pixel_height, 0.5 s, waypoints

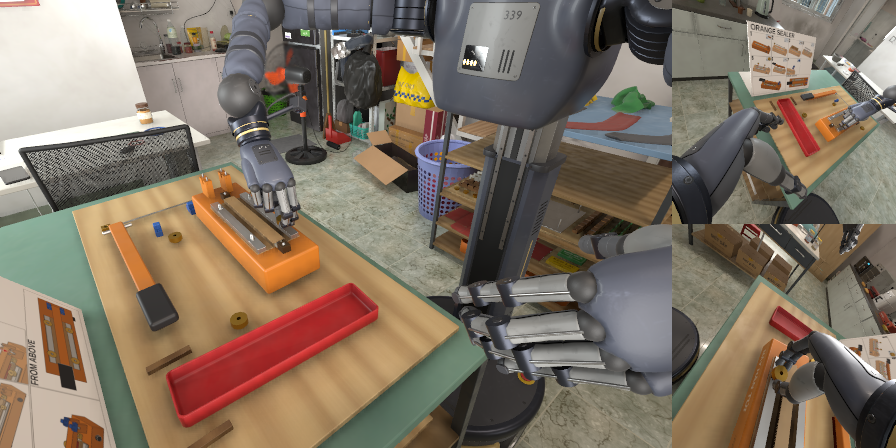R -107 340 561, 0 100 0, 49 0 -87, 19, tips 14 29 125, 24 63 126, 7 63 126, -10 43 56, -22 42 51. L 148 186 213, -19 57 80, 92 -18 34, 96, tips 15 12 123, 21 -106 124, 4 -106 125, -13 -107 122, -28 -104 102. Base. Camera 441, -2 54 84, 100 3 0

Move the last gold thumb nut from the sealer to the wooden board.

R282215101500387500485t501515496i499493499m500494498r500500500l500500500 L533272255 B500500500
